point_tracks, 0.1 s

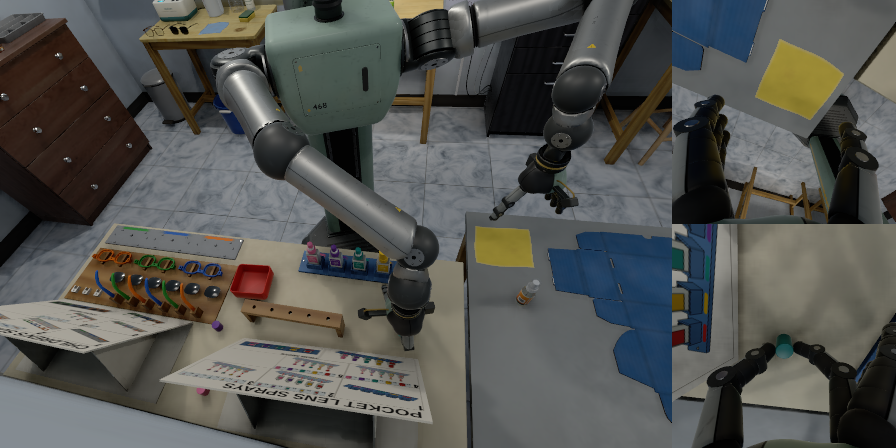R 154 244 764, 11 57 81, -10 -81 58, 20, tips 0 -19 145, 23 102 129, 0 18 146, -23 100 131. L 460 -38 800, 12 59 80, -98 22 -1, 126, tips 0 76 145, 23 -74 147, 0 -74 147, -23 -74 147. Base. Camera 1557, -12 -60 -79
0: (404.5, 309.6, 0.666)
1: (403.5, 336.9, 0.752)
2: (399.8, 320.0, 0.775)
3: (0.000, -0.019, 0.145)
4: (0.023, 0.102, 0.129)
5: (0.000, 0.018, 0.146)
6: (-0.023, 0.100, 0.131)
10: (543.4, 172.3, 0.705)
11: (495.2, 214.0, 0.799)
12: (553.4, 201.1, 0.801)
13: (0.000, 0.076, 0.145)
14: (0.023, -0.074, 0.147)
15: (0.000, -0.074, 0.147)
16: (-0.023, -0.074, 0.147)
base: (0.000, 0.000, 0.000)

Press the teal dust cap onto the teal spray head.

0: (404.6, 309.6, 0.666)
1: (402.7, 333.2, 0.757)
2: (400.5, 323.4, 0.770)
3: (0.000, -0.015, 0.145)
4: (0.023, 0.102, 0.130)
5: (0.000, 0.015, 0.146)
6: (-0.023, 0.103, 0.129)
10: (543.3, 172.3, 0.705)
11: (495.2, 214.1, 0.799)
12: (553.4, 201.1, 0.801)
